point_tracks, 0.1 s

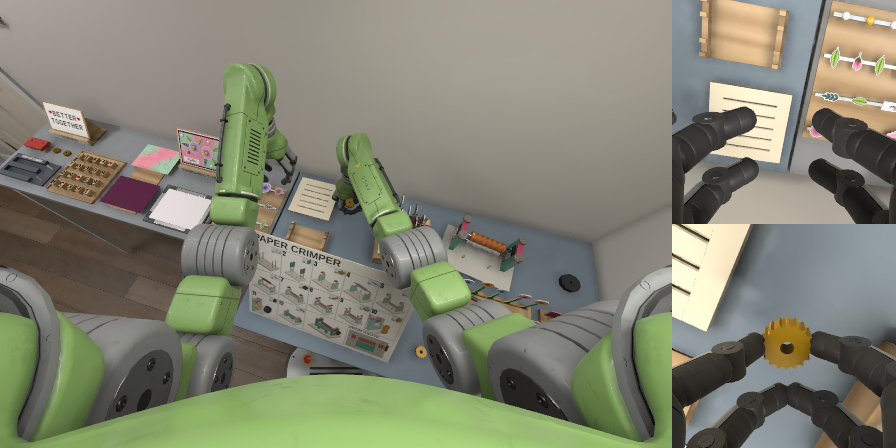R 47 -55 894, 0 48 88, 98 -18 10, 24, tips 19 -17 146, 18 22 146, -18 7 146, -18 -3 146. L -159 -133 733, 0 47 88, -99 -14 7, 34, tips 19 25 147, 18 -25 147, -18 -24 146, -18 25 147. Base. Head 0 62. Camera 851, 0 -47 -88
0: (351.2, 183.3, 0.789)
1: (342.8, 207.1, 0.892)
2: (356.0, 204.7, 0.897)
3: (0.019, -0.017, 0.146)
4: (0.018, 0.022, 0.146)
5: (-0.018, 0.007, 0.146)
6: (-0.018, -0.003, 0.146)
10: (264.9, 139.5, 0.627)
11: (265.2, 171.6, 0.735)
12: (284.9, 174.1, 0.731)
13: (0.019, 0.025, 0.147)
14: (0.018, -0.025, 0.147)
15: (-0.018, -0.024, 0.146)
16: (-0.018, 0.025, 0.147)
base: (0.000, 0.000, 0.000)
head: (0.000, 1.081)

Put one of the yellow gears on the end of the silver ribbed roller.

0: (354.6, 177.8, 0.774)
1: (346.2, 199.9, 0.881)
2: (355.1, 201.8, 0.879)
3: (0.019, -0.005, 0.141)
4: (0.018, 0.004, 0.140)
5: (-0.018, -0.012, 0.136)
6: (-0.018, 0.015, 0.135)
10: (265.0, 139.6, 0.627)
11: (265.3, 171.6, 0.734)
12: (284.9, 174.1, 0.731)
13: (0.019, 0.025, 0.146)
16: (-0.018, 0.024, 0.147)
